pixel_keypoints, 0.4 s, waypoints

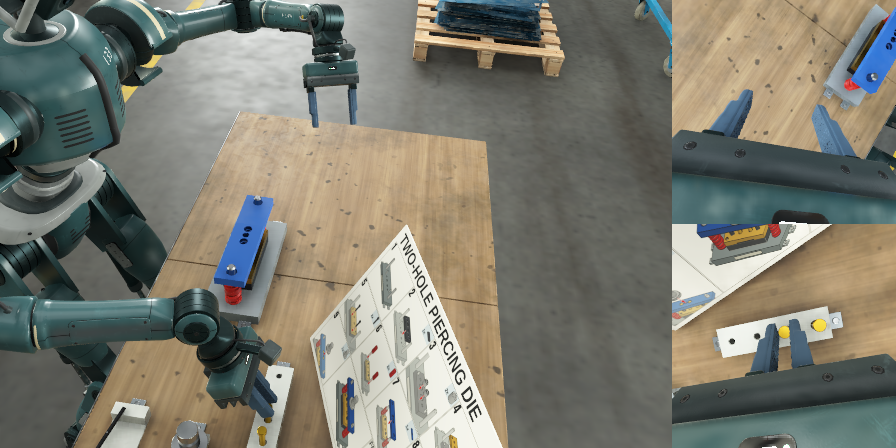R -108 280 978, 40 73 55, -13 64 -76, 14. L -4 -221 1340, 8 98 16, -97 12 -21, 72. Base. Camera 925, 6 -75 -66

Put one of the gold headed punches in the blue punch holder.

R391689492432752488429769499 L493259500476347500518342500 B499500500
